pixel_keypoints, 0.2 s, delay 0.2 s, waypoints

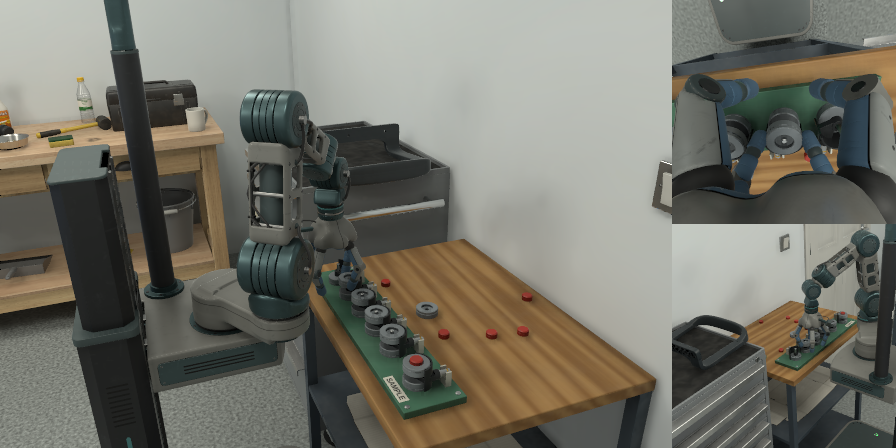R -3 128 1368, 5 92 40, 55 -36 76, 77, tips 0 -52 158, 52 0 157, 0 44 158, -44 0 158. Base. Camera 714, -3 -92 -39

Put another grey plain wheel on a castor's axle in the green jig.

R495513501488594505507571497t500499500i500500500m500488497r510500497 B500500500
